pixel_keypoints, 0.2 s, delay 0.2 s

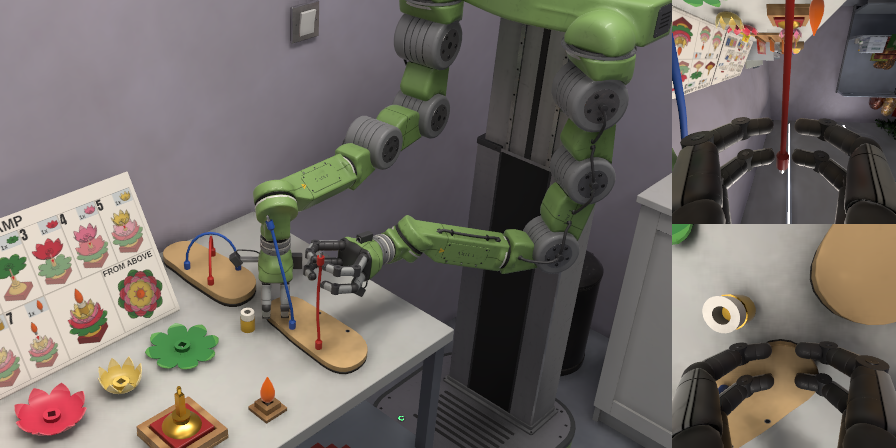R -124 175 1846, -3 85 52, -6 -52 85, 22, tips 19 -19 130, 18 19 130, -18 19 129, -18 -19 129. L -37 90 1640, -73 24 -64, 67 39 -63, 20, tips 18 18 131, 18 -18 130, -18 -17 130, -18 17 130. Base. Camera 1133, 3 -85 -52

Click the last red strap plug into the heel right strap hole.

R439558503440641502440619505t499499502i500501501m500501502r500499502 L524547500483578502473568497t500495500i500508500m500506500r500495501 B500500500
